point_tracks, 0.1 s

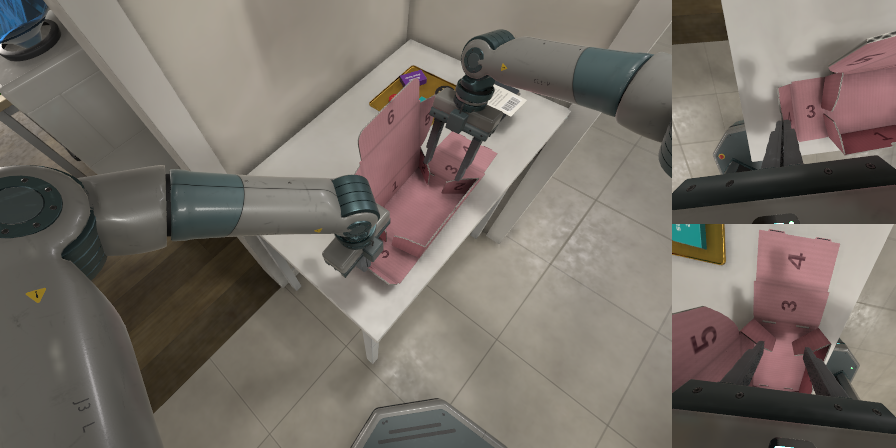R 254 -136 792, -5 62 79, 76 54 -37, 73. L 57 82 704, 15 42 90, 64 -73 24, 1. Base. Camera 1539, -10 -47 -88
0: (460.5, 121.7, 0.697)
1: (426.2, 156.0, 0.809)
2: (460.7, 174.7, 0.774)
10: (357.4, 241.3, 0.596)
11: (365.4, 258.5, 0.706)
12: (359.1, 266.3, 0.701)
base: (0.000, 0.000, 0.000)

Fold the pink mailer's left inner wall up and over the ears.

0: (460.1, 122.8, 0.703)
1: (426.1, 156.8, 0.814)
2: (460.5, 175.4, 0.779)
10: (364.8, 229.4, 0.598)
11: (371.4, 248.9, 0.707)
12: (365.5, 256.1, 0.703)
base: (0.000, 0.000, -0.001)
